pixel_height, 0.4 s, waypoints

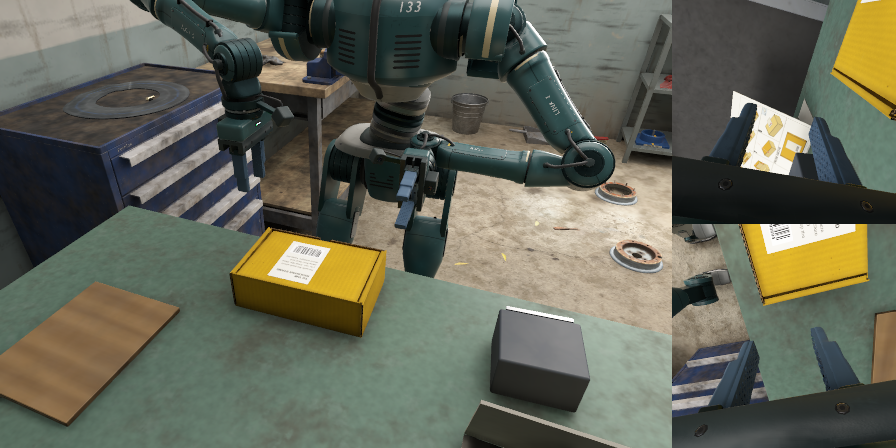R -156 390 755, 0 100 -1, -33 -1 -94, 50. L 115 421 692, -32 11 -94, 3 99 10, 50. Base. Camera 592, 0 55 84, 100 0 0

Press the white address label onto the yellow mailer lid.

done
